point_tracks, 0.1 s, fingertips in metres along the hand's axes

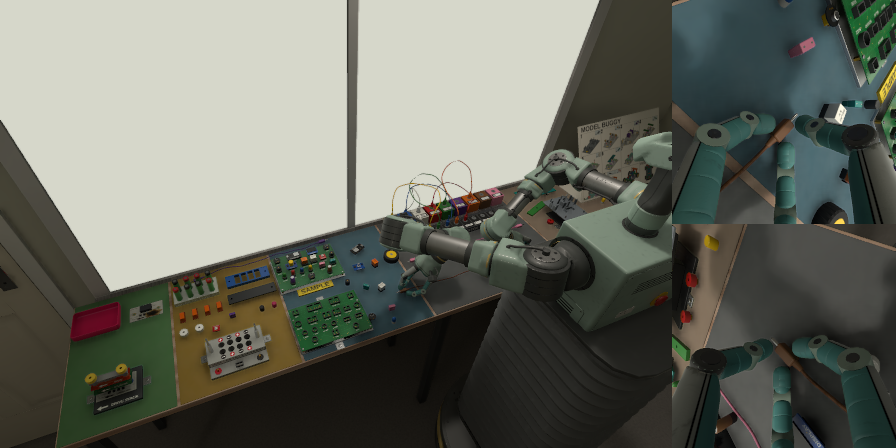R 680 108 1471, 65 39 66, -69 67 28, 24, tips 0 -21 147, 18 7 146, -18 8 146. L 238 218 1363, -61 71 35, -72 -32 -62, 23, tips 0 21 146, 18 -8 146, -17 -8 146. Base. Camera 1099, -2 -74 -67
0: (507.3, 240.6, 1.392)
1: (523.9, 248.5, 1.465)
2: (514.3, 256.1, 1.477)
3 thumb: (0.000, -0.021, 0.147)
4 index: (0.018, 0.007, 0.146)
5 middle: (-0.018, 0.008, 0.146)
10: (428.9, 263.1, 1.321)
11: (400.6, 285.3, 1.350)
12: (408.4, 288.1, 1.377)
13 thumb: (0.000, 0.021, 0.146)
14 index: (0.018, -0.008, 0.146)
15 middle: (-0.017, -0.008, 0.146)
base: (0.000, 0.000, 0.000)

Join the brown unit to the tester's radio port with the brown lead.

0: (507.1, 241.0, 1.394)
1: (522.4, 250.1, 1.469)
2: (515.6, 255.4, 1.477)
3 thumb: (0.000, -0.014, 0.147)
4 index: (0.012, 0.007, 0.146)
5 middle: (-0.011, 0.007, 0.146)
10: (428.4, 263.8, 1.323)
11: (401.5, 286.5, 1.356)
12: (406.6, 288.3, 1.373)
13 thumb: (0.000, 0.014, 0.146)
14 index: (0.011, -0.007, 0.146)
15 middle: (-0.011, -0.007, 0.146)
